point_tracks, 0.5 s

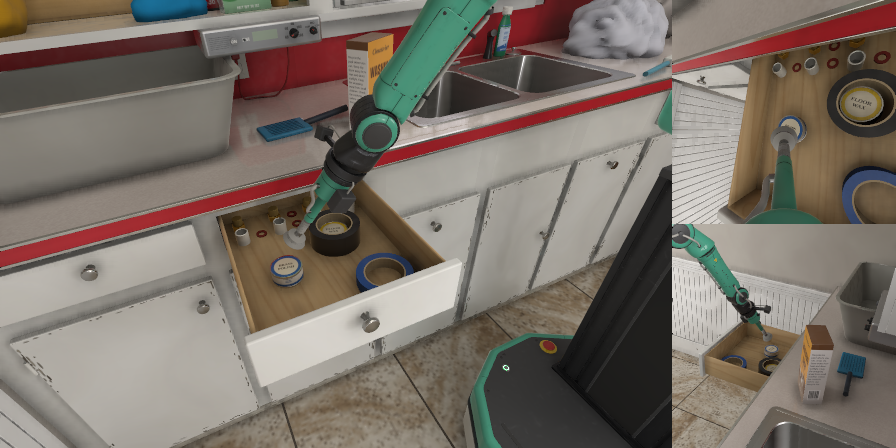R -79 31 689, -49 64 58, 75 -2 66, 40. Camera 529, -6 -80 -60
0: (323.1, 195.5, 0.619)
1: (279.5, 239.9, 0.669)
2: (305.8, 238.4, 0.709)

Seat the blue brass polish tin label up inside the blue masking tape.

0: (304.9, 208.3, 0.643)
1: (274.9, 256.8, 0.700)
2: (302.0, 251.5, 0.733)
